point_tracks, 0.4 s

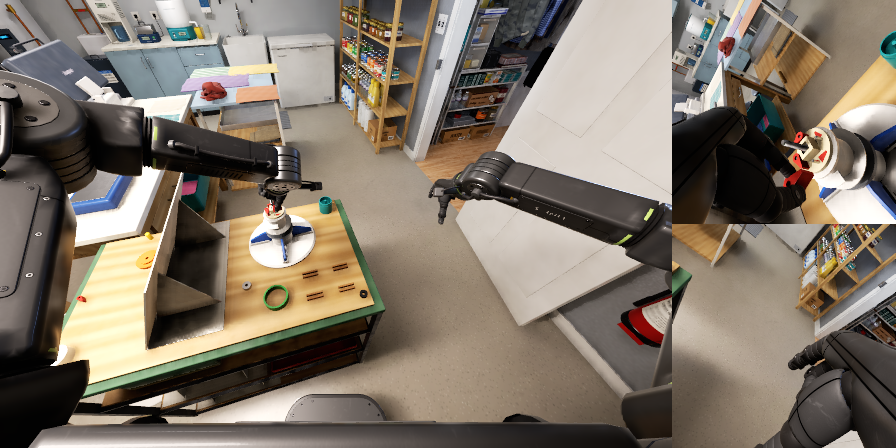R 275 -47 618, 0 66 75, 0 -75 66, 61, tips 13 -11 103, 12 89 104, 6 37 62, -8 34 56, -18 32 50. L -162 -50 608, -24 70 67, 33 71 -62, 2, tips 13 -28 104, 13 -48 105, 6 -37 55, -8 -35 50, -18 -34 45. Base. Head 0 49. Camera 667, -1 -66 -75
0: (451.5, 169.6, 0.527)
1: (439.2, 216.9, 0.591)
2: (430.5, 196.2, 0.644)
3: (0.013, -0.011, 0.103)
4: (0.012, 0.089, 0.104)
5: (0.006, 0.037, 0.062)
6: (-0.008, 0.034, 0.056)
7: (-0.018, 0.032, 0.050)
10: (278.3, 166.2, 0.528)
11: (275.9, 207.3, 0.602)
12: (274.5, 202.0, 0.615)
13: (0.013, -0.028, 0.104)
14: (0.013, -0.048, 0.105)
15: (0.006, -0.037, 0.055)
16: (-0.008, -0.035, 0.050)
17: (-0.018, -0.034, 0.045)
base: (0.000, 0.000, 0.000)
head: (-0.003, 0.848)

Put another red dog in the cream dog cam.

0: (448.2, 168.9, 0.523)
1: (436.6, 216.6, 0.587)
2: (428.0, 195.7, 0.641)
6: (-0.008, 0.034, 0.055)
7: (-0.018, 0.032, 0.049)
10: (274.0, 166.6, 0.526)
11: (272.4, 207.6, 0.601)
12: (271.3, 202.7, 0.614)
13: (0.013, -0.034, 0.102)
14: (0.014, -0.043, 0.103)
15: (0.005, -0.037, 0.056)
17: (-0.018, -0.033, 0.046)
base: (-0.001, 0.002, 0.001)
head: (0.000, 0.848)
